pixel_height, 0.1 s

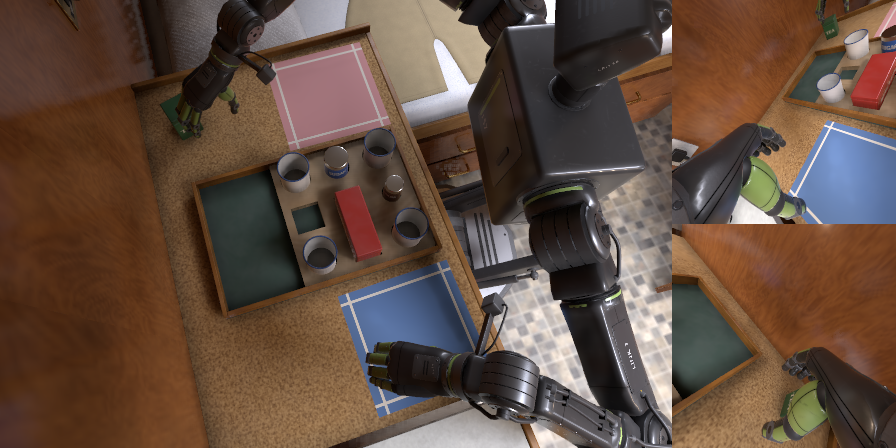R -253 846 513, -7 100 -5, -79 -9 -61, 79, tips 15 0 124, 21 93 126, 4 94 125, -13 95 122, -28 94 107. L 118 809 28, -1 100 0, 98 1 -19, 79, tips 15 0 124, 21 -93 126, 4 -94 126, -12 -94 122, -28 -95 107. Base. Camera 969, 0 95 32, 100 0 0

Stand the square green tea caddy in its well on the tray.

R193107122498504503501t500499500i500500500m500500500r500500500l500502500 L404358160500500500501t500500500i501500500m500500500r500500500l500500500 B500500500
